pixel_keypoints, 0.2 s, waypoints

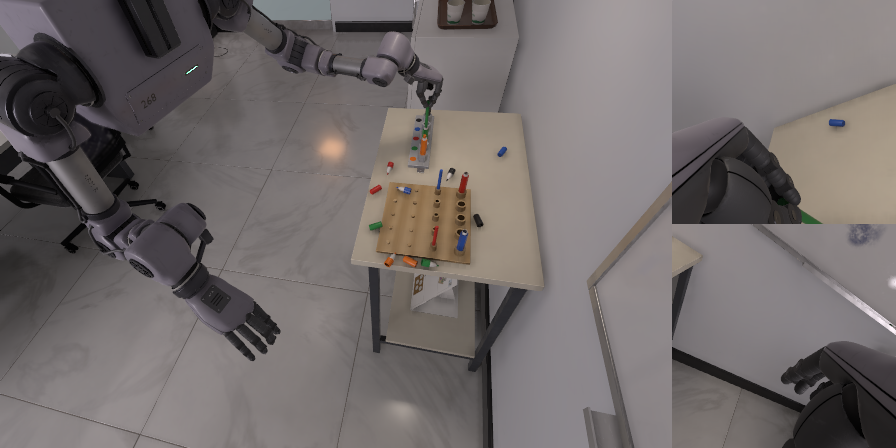R -171 191 699, 10 63 77, 88 31 -36, 96, tips 15 -12 123, 26 105 124, 5 106 125, -16 106 122, -40 102 103. L 288 -377 1120, 15 59 79, -95 32 -5, 0, tips 15 -38 124, 21 -51 125, 5 -53 125, -12 -43 56, -28 -40 50. Base. Camera 849, -10 -63 -77

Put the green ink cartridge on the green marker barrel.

R392600500 L593268504t499487496i500506498m500509495r500500500l500500500 B500500500
